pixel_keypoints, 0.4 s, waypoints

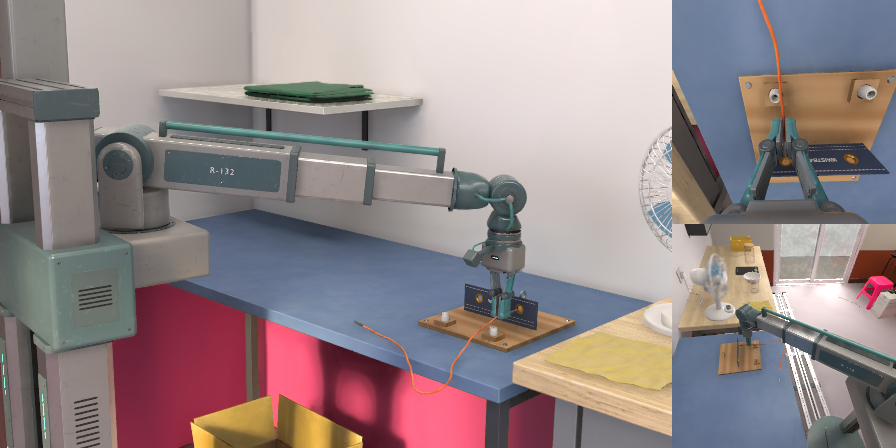R 320 167 1836, 0 98 22, -69 -16 70, 3. Base. Camera 622, 0 -98 -22

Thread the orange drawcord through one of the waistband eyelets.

R671533507672623508665620506 B500500500
